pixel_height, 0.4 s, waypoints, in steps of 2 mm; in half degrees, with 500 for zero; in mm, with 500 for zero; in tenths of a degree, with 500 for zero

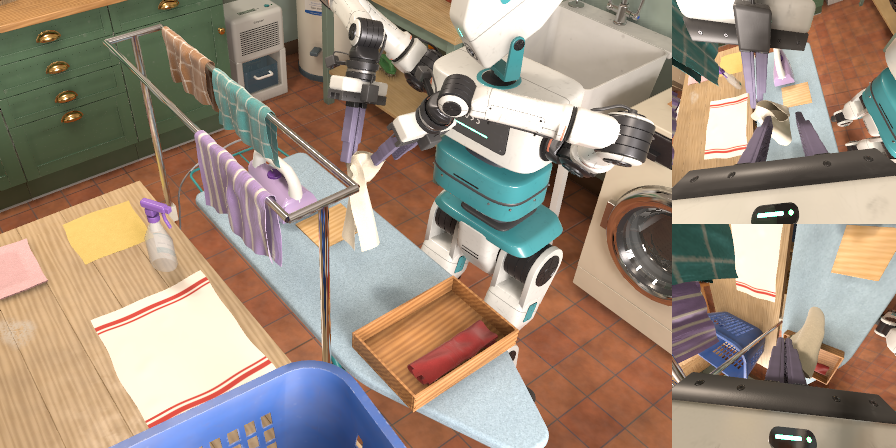R 22 872 1225, -15 86 -49, 74 43 53, 2. L 103 857 1208, -43 80 41, 81 14 57, 43. Base. Camera 2102, 0 66 76, 100 1 0

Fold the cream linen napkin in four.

R348156615500500500501 L382159615500500500499 B500500500
